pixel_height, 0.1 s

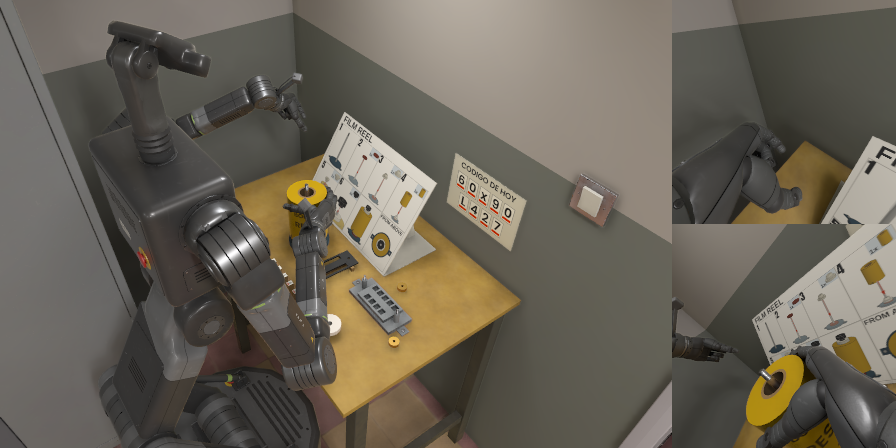R -82 934 1126, -53 23 82, 84 -1 55, 96, tips 16 -16 122, 21 112 120, 3 111 124, -13 110 120, -28 107 100. L -102 870 1423, 50 87 4, 8 0 -100, 36, tips 15 -12 125, 16 -83 125, 6 -44 74, -10 -40 66, -22 -39 60. Base. Camera 1097, 0 67 74, 100 0 0

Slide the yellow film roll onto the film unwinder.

R307198165500500500500t499492495i500512491m500507494r500507496l500509493 L302120227500500500500t500500500i500500500m500500500r500500500l500500500 B500500500
